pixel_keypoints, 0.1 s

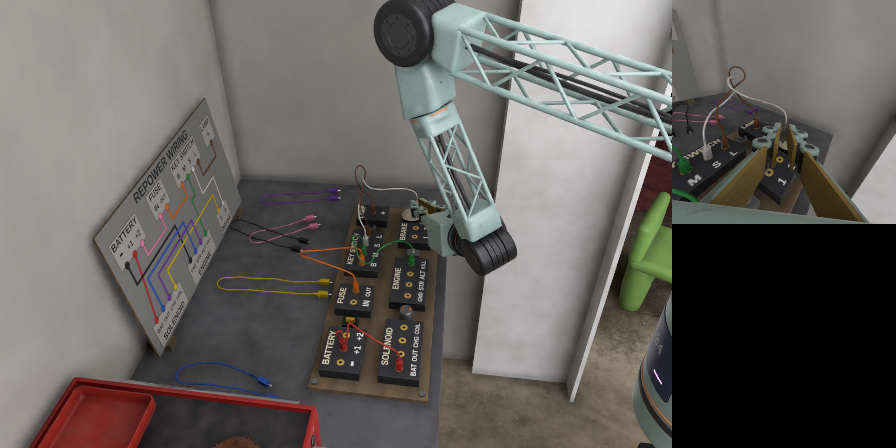R 219 -44 1521, -29 -29 91, 95 -22 23, 13. Base. Camera 1027, -6 -79 -61

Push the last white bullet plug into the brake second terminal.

R603507511579487510586484508 B500500500
